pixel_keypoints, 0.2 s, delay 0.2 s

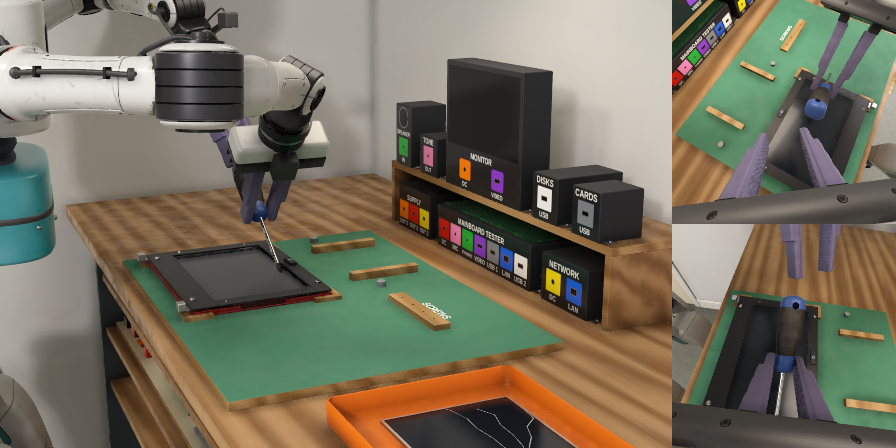R -112 -18 1498, -23 60 76, 92 -10 37, 26. L -147 -105 1614, 38 92 -10, -53 13 -84, 46. Base. Camera 489, -2 -97 -25

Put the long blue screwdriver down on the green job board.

R456401571442500557455498550 L398316542415424563422416560 B500500500
